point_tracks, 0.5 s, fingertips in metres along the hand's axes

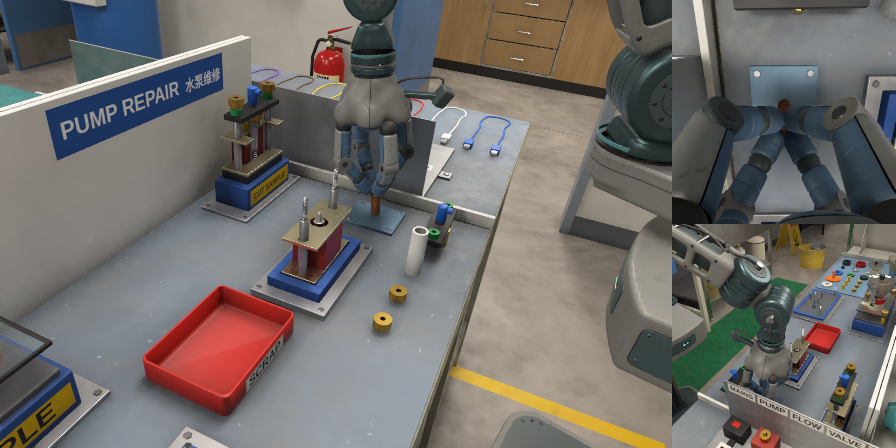R 58 -63 752, 5 87 48, -94 21 -28, 7, tips 0 -13 157, 13 0 158, 0 13 157, -13 0 158. Camera 408, 7 -84 -54
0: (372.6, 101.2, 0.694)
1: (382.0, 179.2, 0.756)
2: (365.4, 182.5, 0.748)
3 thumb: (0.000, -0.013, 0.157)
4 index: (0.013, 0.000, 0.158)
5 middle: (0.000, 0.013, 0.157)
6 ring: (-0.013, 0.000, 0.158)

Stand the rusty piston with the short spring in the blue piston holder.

0: (372.2, 103.3, 0.697)
1: (379.5, 181.3, 0.757)
2: (367.2, 183.8, 0.752)
3 thumb: (0.001, -0.005, 0.153)
4 index: (-0.003, -0.003, 0.149)
5 middle: (0.003, 0.003, 0.152)
6 ring: (-0.001, -0.003, 0.151)
